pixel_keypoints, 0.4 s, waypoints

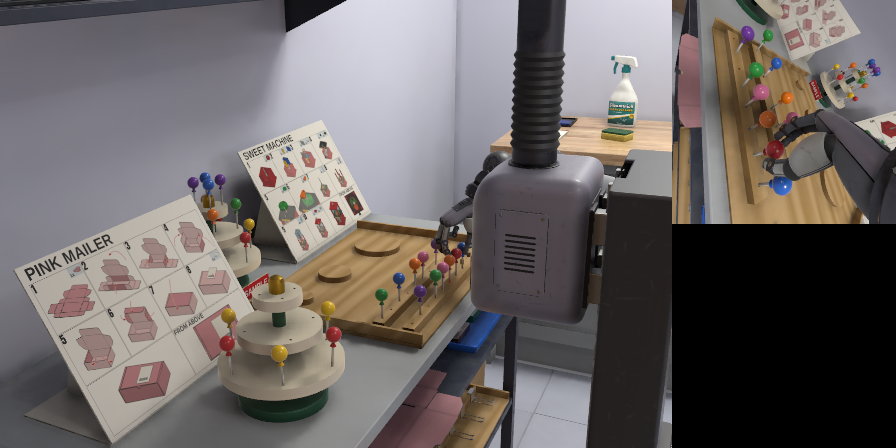R 261 58 1636, 3 95 32, -98 9 -17, 27, tips 13 19 105, 20 59 106, 5 59 106, -8 34 55. Base. Camera 676, -3 -95 -32

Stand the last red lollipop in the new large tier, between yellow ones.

R620460500624539499613541501t500504500i500492500m500492500r500500500
